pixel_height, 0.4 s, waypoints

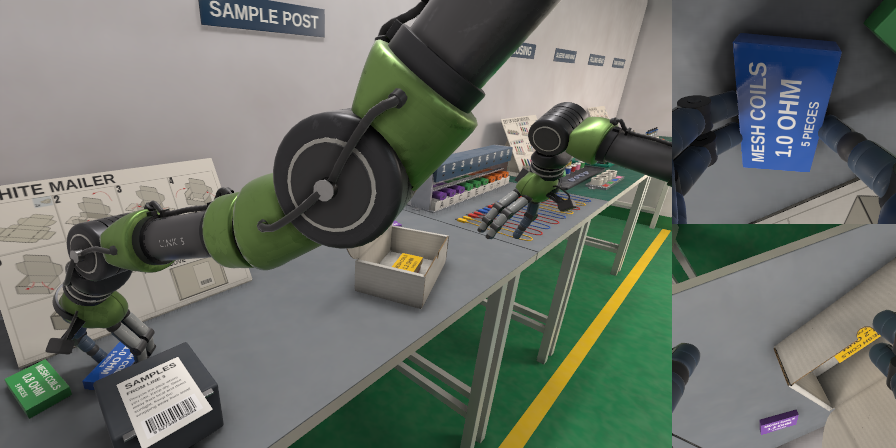R 368 302 728, -40 91 9, -79 -29 -54, 113, tips 0 -66 145, 12 64 147, -12 65 147. L -348 414 462, 2 98 18, -100 0 9, 47, tips 0 30 145, 12 -34 146, -12 -34 147. Base. Camera 432, 0 37 93, 100 0 0

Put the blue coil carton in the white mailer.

R503230130500500500501t500500500i500501500m500500500 L114342047500500500485t500487497i500508499m500514497 B500500500
